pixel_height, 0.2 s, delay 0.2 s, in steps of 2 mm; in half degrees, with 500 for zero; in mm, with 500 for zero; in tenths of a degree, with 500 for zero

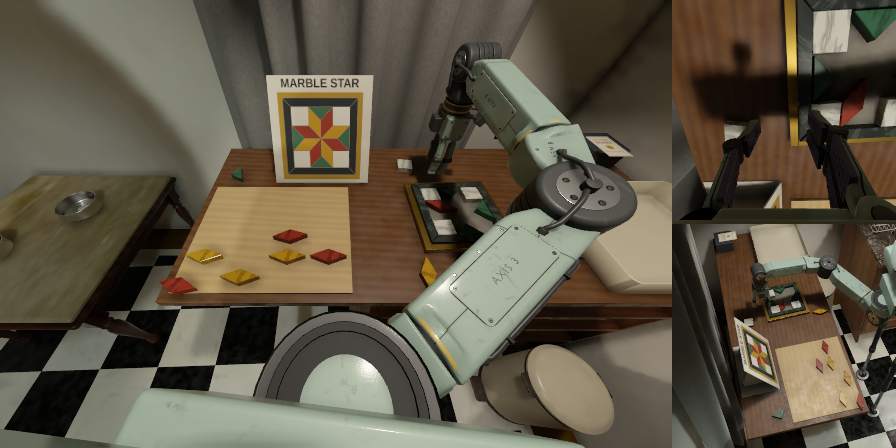R 289 407 552, 0 100 0, -2 0 -100, 59. Base. Camera 1303, 0 79 62, 100 0 0

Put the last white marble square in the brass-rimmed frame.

R415148443500509500500 B500500500
